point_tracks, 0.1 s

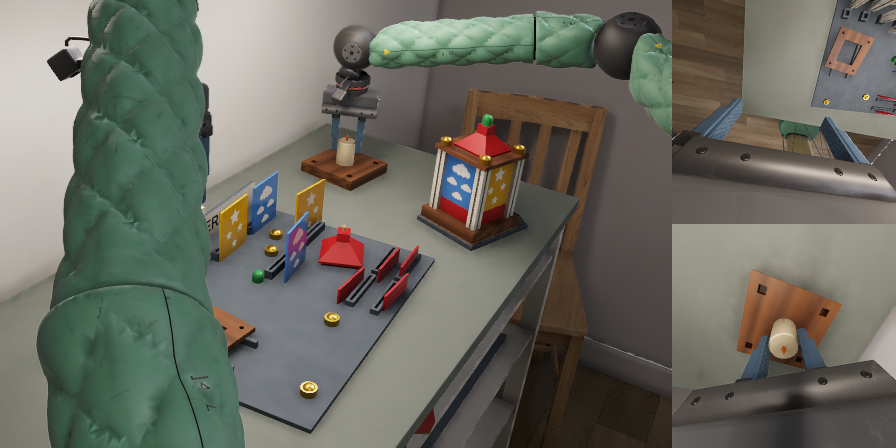R 22 -164 1638, -8 87 49, -99 -12 4, 37. L -174 -11 754, -8 87 48, 52 -37 77, 110. Base. Camera 709, 8 -87 -48
0: (350.8, 89.3, 1.580)
1: (359.1, 145.7, 1.637)
2: (331.8, 142.6, 1.639)
10: (149.2, 91.7, 0.696)
11: (197.6, 187.9, 0.803)
12: (102.4, 237.4, 0.704)
base: (0.000, 0.000, 0.000)

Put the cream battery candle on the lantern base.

0: (350.7, 89.2, 1.580)
1: (363.3, 146.2, 1.637)
2: (327.5, 142.1, 1.640)
10: (149.1, 91.7, 0.696)
11: (197.6, 188.0, 0.803)
12: (102.3, 237.5, 0.704)
